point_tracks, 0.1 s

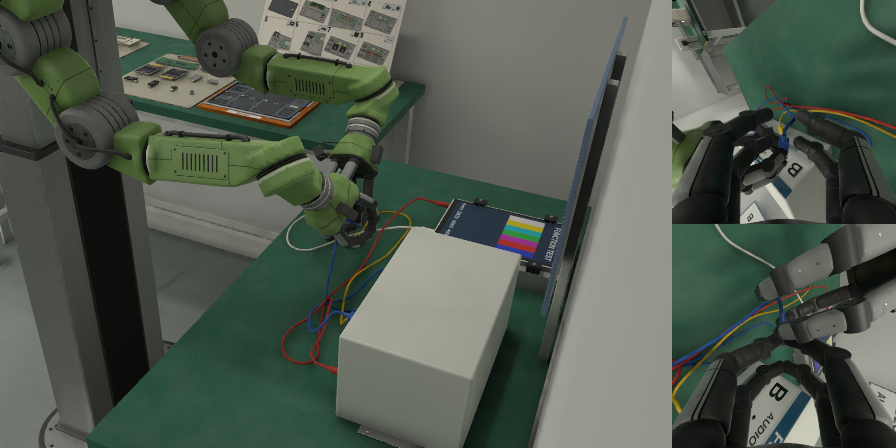R 42 4 1191, 47 33 82, 51 -86 5, 0, tips 18 -8 145, 18 8 146, -18 3 145, -18 -5 145. L 8 -13 1229, -24 93 -29, 48 37 80, 24, tips 18 20 147, 18 -20 147, -18 -20 147, -18 20 147. Base. Camera 769, 3 -84 -54
0: (325.9, 199.7, 1.093)
1: (357.2, 230.4, 1.191)
2: (363.3, 220.1, 1.192)
3: (0.018, -0.008, 0.145)
4: (0.018, 0.008, 0.146)
5: (-0.018, 0.003, 0.145)
6: (-0.018, -0.005, 0.145)
10: (355.7, 153.1, 1.263)
11: (345.7, 220.1, 1.246)
12: (333.7, 210.5, 1.211)
13: (0.018, 0.020, 0.147)
14: (0.018, -0.020, 0.147)
15: (-0.018, -0.020, 0.147)
16: (-0.018, 0.020, 0.147)
base: (0.000, 0.000, 0.000)

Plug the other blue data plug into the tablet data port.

0: (325.7, 199.4, 1.093)
1: (357.0, 230.1, 1.191)
2: (363.1, 219.9, 1.192)
3: (0.018, 0.027, 0.120)
4: (0.018, -0.040, 0.102)
5: (-0.018, -0.042, 0.102)
6: (-0.018, 0.040, 0.104)
10: (355.5, 152.7, 1.263)
11: (345.6, 219.6, 1.246)
12: (333.7, 210.2, 1.211)
13: (0.018, 0.019, 0.147)
14: (0.018, -0.018, 0.147)
15: (-0.018, -0.018, 0.147)
16: (-0.018, 0.018, 0.147)
